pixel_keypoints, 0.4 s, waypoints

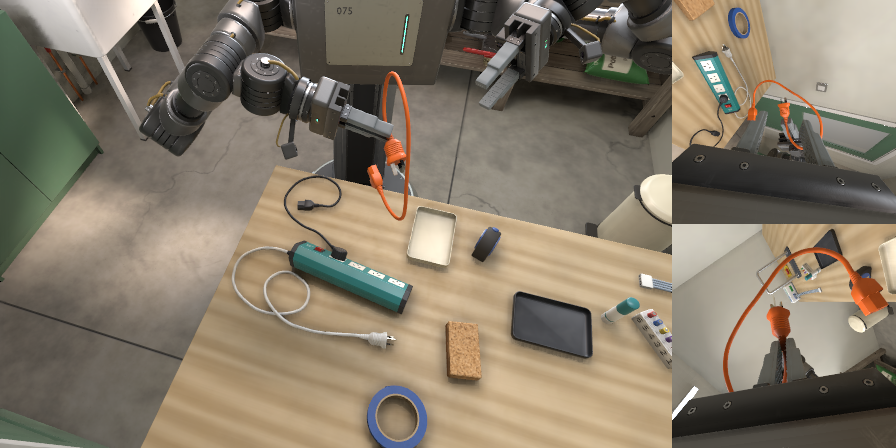R 78 -150 661, 94 35 3, -10 18 98, 8. L 239 -210 641, -65 76 2, -40 -32 -86, 46. Base. Camera 1667, -1 -53 -85

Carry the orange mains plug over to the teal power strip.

R479295482545346476544349466 L677154439626241455625268470 B500500500
